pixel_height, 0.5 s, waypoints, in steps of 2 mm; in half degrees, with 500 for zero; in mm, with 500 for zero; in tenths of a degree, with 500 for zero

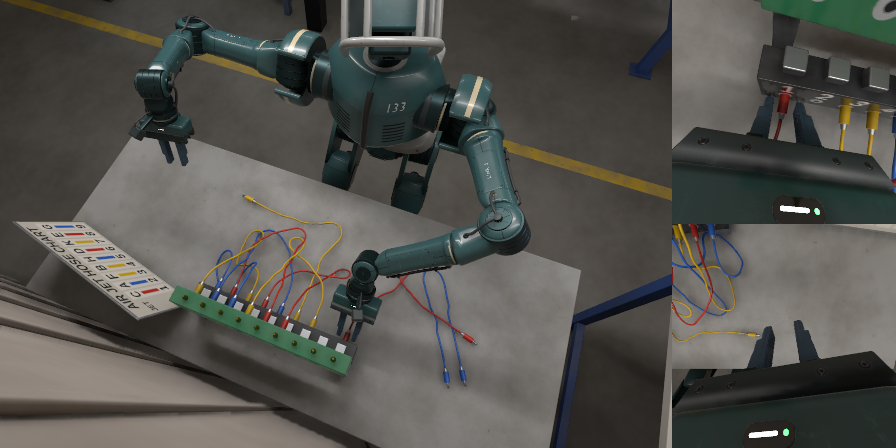R -436 902 586, -6 95 -32, -98 0 21, 28. L -5 1072 175, -23 78 -58, -92 2 39, 29. Base. Camera 1935, -3 91 40, 100 3 0

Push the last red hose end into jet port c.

R176158517 L384317451502459501500 B500500500
